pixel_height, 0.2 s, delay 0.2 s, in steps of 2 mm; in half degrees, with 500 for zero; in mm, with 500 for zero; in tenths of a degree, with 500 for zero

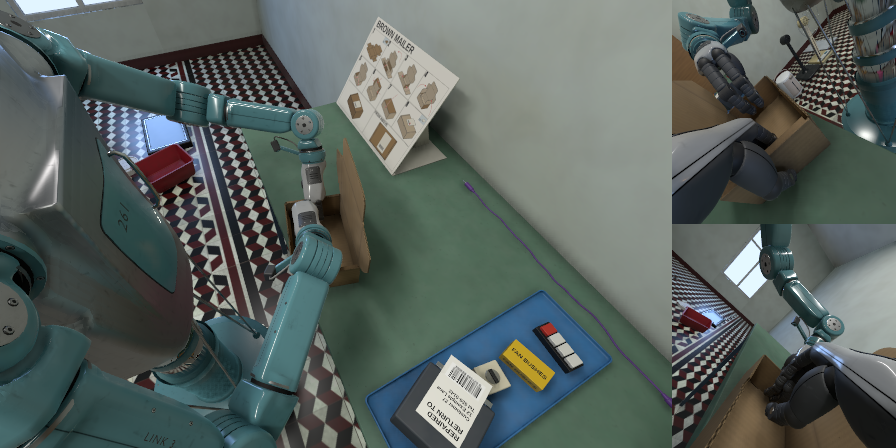R -79 581 436, -2 91 41, -16 -40 90, 26, tips 15 26 125, 21 67 125, 4 68 125. L -72 645 539, -1 100 6, -19 -6 98, 7, tips 15 -40 121, 21 -61 123, 4 -63 123. Base. Camera 1467, -2 79 61, 100 2 0

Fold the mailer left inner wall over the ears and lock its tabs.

R296206448530503505495t500503499i500498499m500498500 L313210411500500500494t502481492i500513496m500505499 B500500500
